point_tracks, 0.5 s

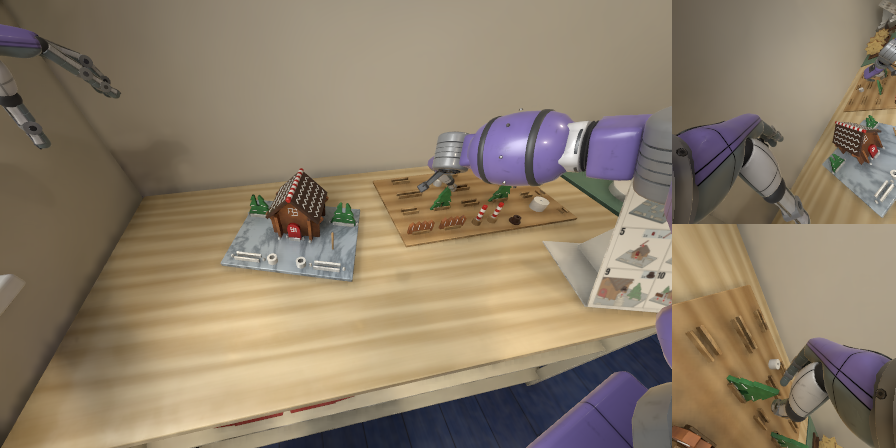R 317 -114 691, 60 47 65, -20 -70 69, 12, tips 15 28 124, 15 66 126, 7 43 74, -10 41 66. L -376 -161 357, 11 51 85, -40 81 -43, 96, tips 15 12 123, 21 -106 124, 4 -106 125, -13 -107 122. Base. Camera 515, 0 -70 -71
0: (433.0, 154.9, 0.614)
1: (450.8, 185.8, 0.680)
2: (444.9, 179.2, 0.702)
3: (0.015, 0.028, 0.124)
4: (0.015, 0.066, 0.126)
5: (0.007, 0.043, 0.074)
6: (-0.010, 0.041, 0.066)
10: (-41.4, 8.2, 0.254)
11: (38.9, 138.4, 0.332)
12: (107.6, 89.1, 0.382)
13: (0.015, 0.012, 0.123)
14: (0.021, -0.106, 0.124)
15: (0.004, -0.106, 0.125)
16: (-0.013, -0.107, 0.122)
base: (0.000, 0.000, 0.000)

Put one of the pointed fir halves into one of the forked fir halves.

0: (431.3, 160.7, 0.625)
1: (448.4, 190.0, 0.694)
2: (443.6, 184.4, 0.712)
3: (0.015, 0.031, 0.124)
4: (0.015, 0.061, 0.126)
5: (0.005, 0.043, 0.074)
10: (-41.2, 8.5, 0.255)
11: (39.0, 138.6, 0.332)
12: (107.7, 89.3, 0.382)
